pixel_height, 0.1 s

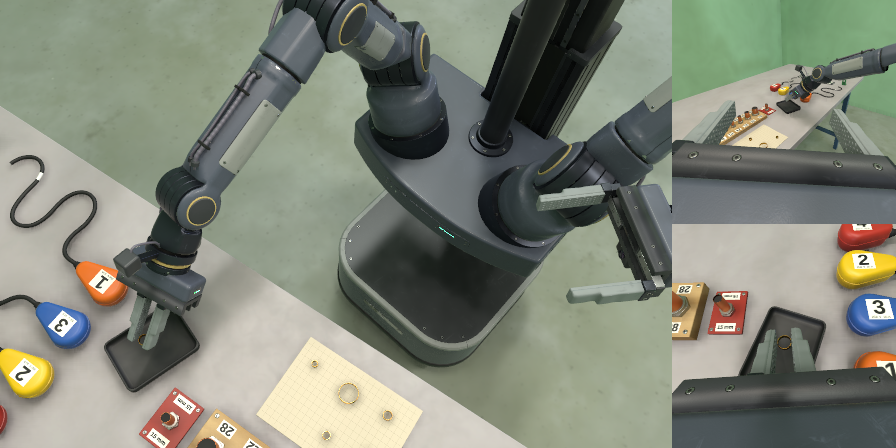R -275 856 246, -36 67 -65, -87 0 48, 16. L 258 614 280, -99 7 -10, -9 11 99, 110. Camera 912, 0 89 45, 100 -1 0

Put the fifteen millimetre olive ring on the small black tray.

R145337044500500500494 L562245298500500500500
